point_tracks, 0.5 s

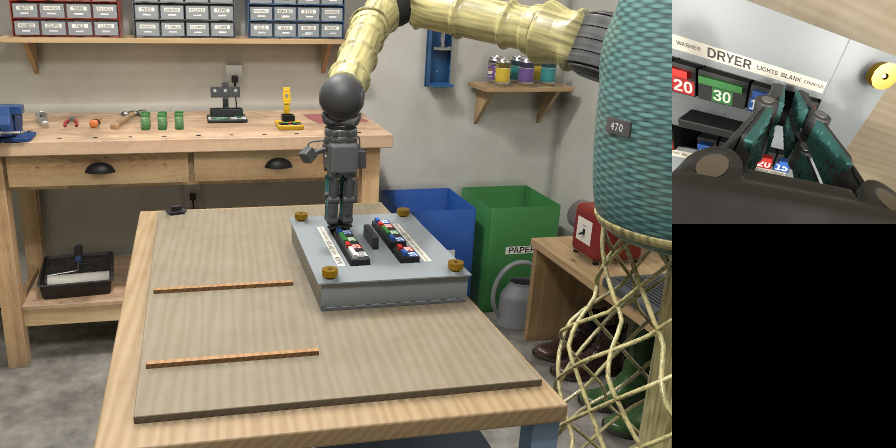R 5 -22 1438, -3 95 31, -19 -31 93, 11. Base. Camera 528, 2 -95 -31
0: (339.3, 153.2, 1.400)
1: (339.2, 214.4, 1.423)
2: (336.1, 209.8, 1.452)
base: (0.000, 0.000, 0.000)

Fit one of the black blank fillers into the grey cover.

0: (339.3, 160.0, 1.404)
1: (338.7, 220.2, 1.432)
2: (336.7, 217.1, 1.451)
